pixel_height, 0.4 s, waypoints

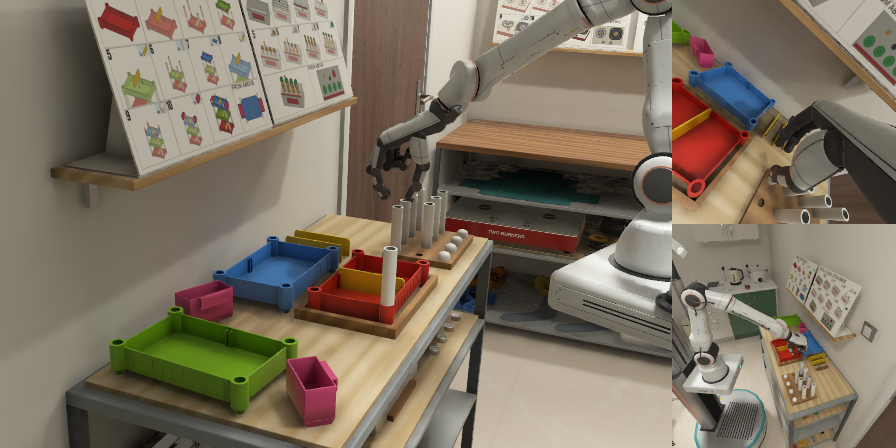R 155 475 1685, -2 100 0, -96 -2 27, 35, tips 21 38 177, 34 94 178, 9 95 178, -14 57 93, -31 56 84. Base. Camera 667, 1 31 95, 100 -3 0

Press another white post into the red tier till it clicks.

R397189180500484502501t500500500i500499499m500500500r500500499l500500500 B500500500
